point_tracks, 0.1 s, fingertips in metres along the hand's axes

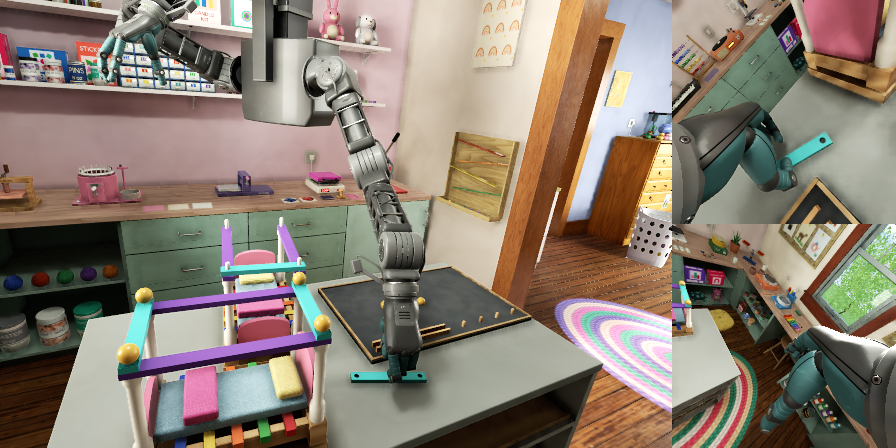R -447 -329 803, -6 94 34, -56 24 -79, 96, tips 15 -12 123, 21 106 124, 4 106 125, -13 107 122. L 99 271 673, -7 88 47, -7 -48 88, 15, tips 17 -26 107, 17 -68 108, 6 -43 74, -10 -40 66. Base. Camera 507, 6 -94 -34
0: (129.8, 16.7, 0.763)
1: (161.1, 79.0, 0.849)
2: (109.3, 75.0, 0.757)
3 thumb: (0.015, -0.012, 0.123)
4 index: (0.021, 0.106, 0.124)
5 middle: (0.004, 0.106, 0.125)
6 ring: (-0.013, 0.107, 0.122)
10: (397.6, 318.8, 0.616)
11: (385.9, 359.0, 0.688)
12: (389.5, 374.4, 0.658)
13 thumb: (0.017, -0.026, 0.107)
14 index: (0.017, -0.068, 0.108)
15 middle: (0.006, -0.043, 0.074)
16 ring: (-0.010, -0.040, 0.066)
base: (0.000, 0.000, 0.000)

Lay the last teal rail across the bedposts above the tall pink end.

0: (129.7, 16.7, 0.763)
1: (161.1, 79.0, 0.849)
2: (109.3, 75.0, 0.757)
10: (397.4, 319.5, 0.617)
11: (385.7, 359.5, 0.690)
12: (389.4, 375.1, 0.659)
14 index: (0.017, -0.069, 0.107)
